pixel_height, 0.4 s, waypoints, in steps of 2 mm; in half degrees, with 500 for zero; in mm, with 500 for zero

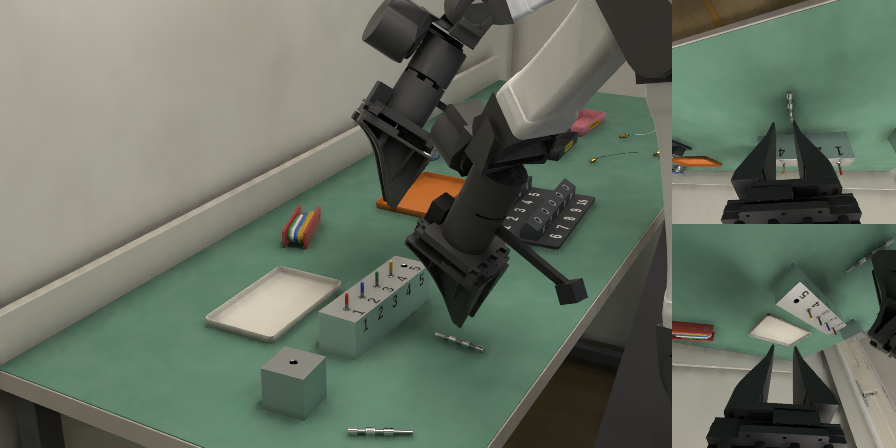R 67 422 1098, -53 82 -23, 11 -20 -97, 26. L 145 514 960, -29 90 33, -63 9 -78, 24. Camera 1354, 0 39 92, 100 1 0

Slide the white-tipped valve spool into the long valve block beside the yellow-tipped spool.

L468338407490499498500
